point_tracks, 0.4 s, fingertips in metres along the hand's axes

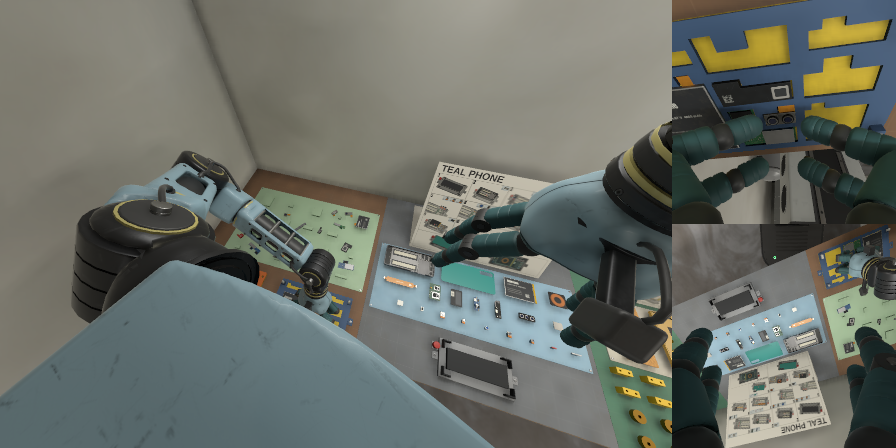R 181 59 236, 0 54 84, -80 -50 33, 112, tips 19 -66 131, 19 66 131, -19 66 131, -19 -66 131. L -65 267 652, -10 76 65, 91 33 -24, 25, tips 19 19 109, 19 -22 110, -19 -19 109, -19 19 109. Base. Camera 718, 0 -54 -84
0: (634.0, 212.0, 0.135)
1: (578.8, 318.8, 0.214)
2: (446.3, 245.3, 0.257)
3 thumb: (0.019, -0.066, 0.131)
4 index: (0.019, 0.066, 0.131)
5 middle: (-0.019, 0.066, 0.131)
6 ring: (-0.019, -0.066, 0.131)
10: (314.7, 291.7, 0.575)
11: (319.8, 318.1, 0.647)
12: (306.1, 311.4, 0.658)
13 thumb: (0.019, 0.019, 0.109)
14 index: (0.019, -0.022, 0.110)
15 middle: (-0.019, -0.019, 0.109)
16 ring: (-0.019, 0.019, 0.109)
base: (0.000, 0.000, 0.000)

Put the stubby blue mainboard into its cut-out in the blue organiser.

0: (634.5, 211.8, 0.136)
1: (578.9, 318.4, 0.215)
2: (446.7, 245.1, 0.258)
10: (336.6, 262.1, 0.592)
11: (330.5, 286.6, 0.674)
12: (325.8, 275.0, 0.694)
13 thumb: (0.019, 0.017, 0.108)
14 index: (0.019, -0.018, 0.108)
15 middle: (-0.019, -0.018, 0.109)
16 ring: (-0.019, 0.018, 0.109)
